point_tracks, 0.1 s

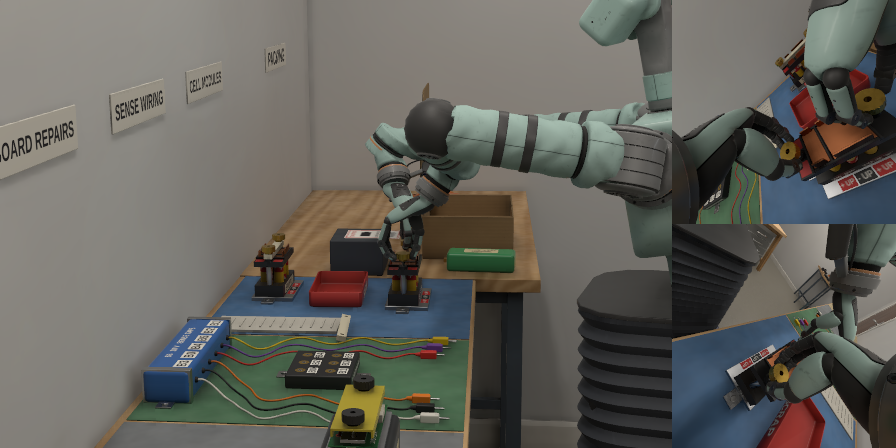R 137 34 2156, 2 98 20, 17 19 -97, 22, tips 13 22 104, 20 57 105, 5 57 105. L 122 56 2054, 2 98 22, 100 -4 6, 23, tips 12 -21 104, 20 -56 105, 5 -57 105. Base. Camera 588, -2 -98 -21
0: (405.3, 179.3, 2.132)
1: (403.6, 238.6, 2.176)
2: (408.6, 243.2, 2.136)
3: (0.013, 0.022, 0.104)
4: (0.020, 0.057, 0.105)
5: (0.005, 0.057, 0.105)
10: (400.7, 189.0, 2.028)
11: (412.9, 252.9, 2.055)
12: (389.7, 253.7, 2.053)
13: (0.012, -0.021, 0.104)
14: (0.020, -0.056, 0.105)
15: (0.005, -0.057, 0.105)
base: (0.000, 0.000, 0.000)

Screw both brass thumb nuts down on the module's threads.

0: (405.7, 179.3, 2.131)
1: (404.5, 239.5, 2.167)
2: (407.6, 242.1, 2.144)
3: (0.015, 0.038, 0.099)
4: (0.019, 0.049, 0.102)
5: (0.005, 0.050, 0.102)
10: (401.1, 188.8, 2.028)
11: (411.6, 252.9, 2.055)
12: (391.4, 253.6, 2.052)
13: (0.013, -0.028, 0.102)
14: (0.019, -0.054, 0.104)
15: (0.005, -0.055, 0.104)
